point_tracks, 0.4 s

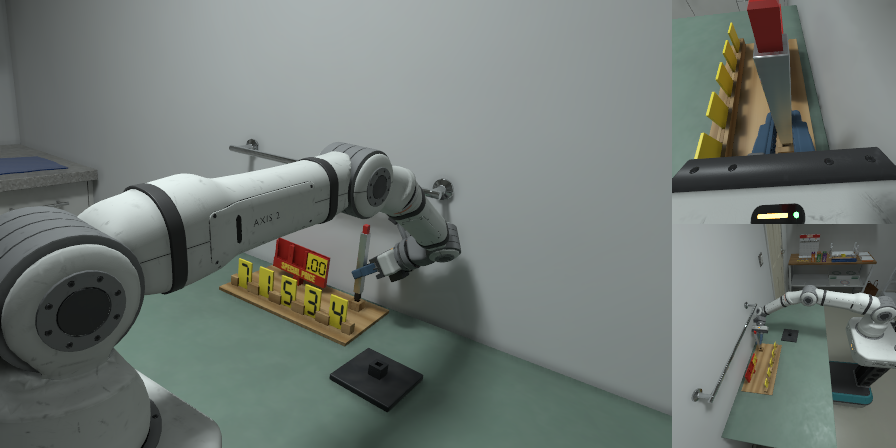R 58 114 1106, -73 34 59, 56 -20 80, 17. Base. Camera 540, 10 -95 -30
0: (400.7, 256.0, 1.035)
1: (355.4, 273.4, 1.091)
2: (363.6, 269.0, 1.121)
base: (0.000, 0.000, 0.000)

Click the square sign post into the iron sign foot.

0: (404.2, 255.6, 0.978)
1: (358.3, 272.3, 1.042)
2: (363.0, 269.8, 1.059)
